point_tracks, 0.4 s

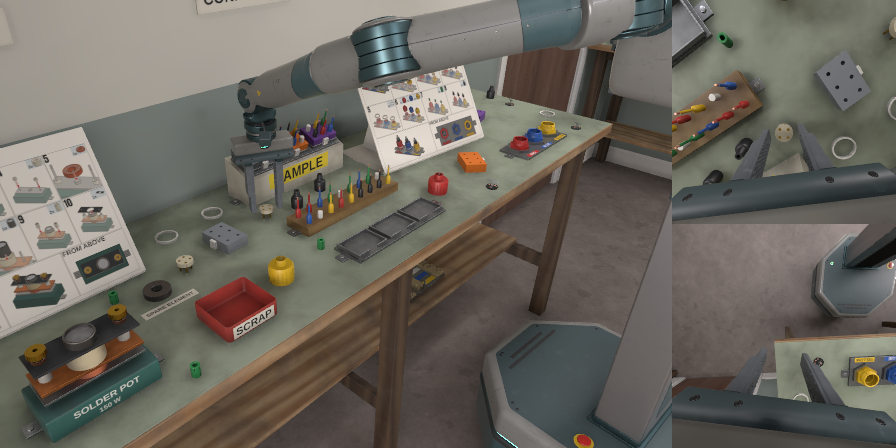R 889 -427 1730, -1 86 51, -82 29 -49, 62. L -161 -45 1269, -1 86 51, -93 18 -31, 50. Base. Camera 651, 0 -86 -52
0: (629.4, 47.6, 1.668)
1: (626.1, 84.5, 1.750)
2: (611.1, 88.9, 1.710)
10: (261.8, 155.2, 1.208)
11: (250.2, 205.9, 1.258)
12: (279.6, 200.7, 1.280)
base: (0.000, 0.000, 0.000)

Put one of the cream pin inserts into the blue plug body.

0: (629.3, 47.6, 1.669)
1: (626.0, 84.5, 1.750)
2: (611.0, 88.9, 1.710)
10: (261.9, 155.1, 1.208)
11: (254.9, 204.9, 1.262)
12: (275.4, 201.3, 1.278)
